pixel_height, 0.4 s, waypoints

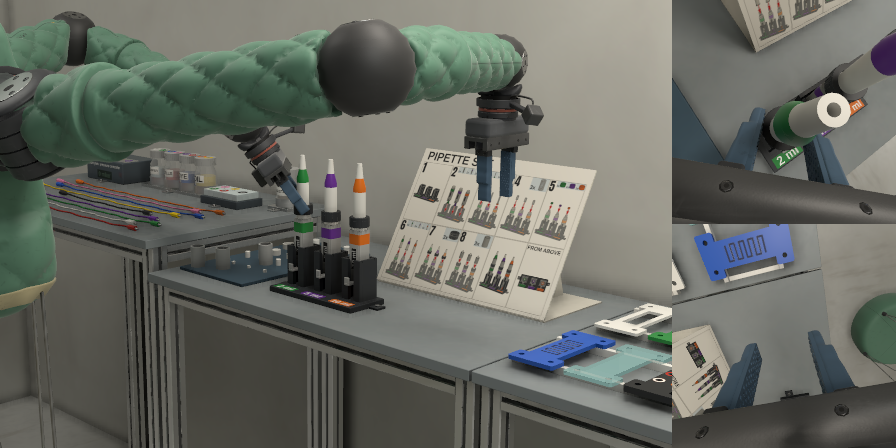R 259 317 1777, 0 100 0, -71 0 -70, 46. L -66 419 2186, 57 82 -1, -1 0 -100, 37. Camera 591, 0 20 98, 100 0 0

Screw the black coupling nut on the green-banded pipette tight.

R495191273500500500500 L302204173501539500515
